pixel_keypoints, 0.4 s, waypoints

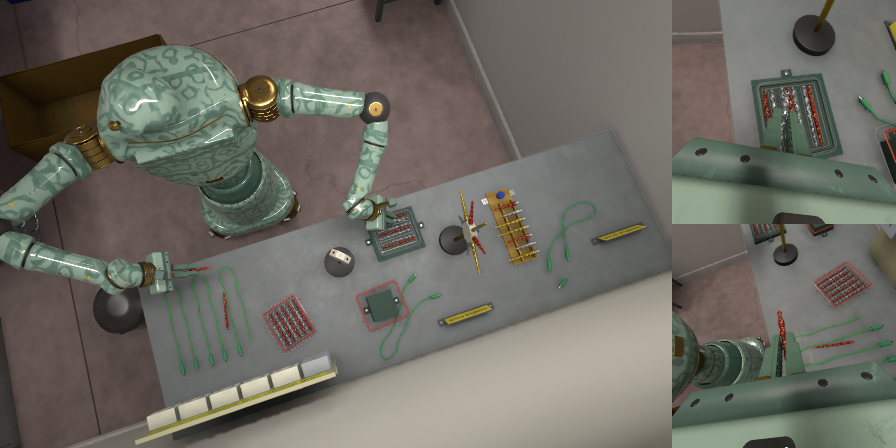R -427 137 1215, 67 0 74, 21 96 -19, 7. L 192 -16 1406, 63 19 75, -5 98 -20, 9. Base. Camera 1463, 1 -19 -98

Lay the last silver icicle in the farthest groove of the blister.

R316573500355563499357572501 L546515495565518497565511496 B500500500
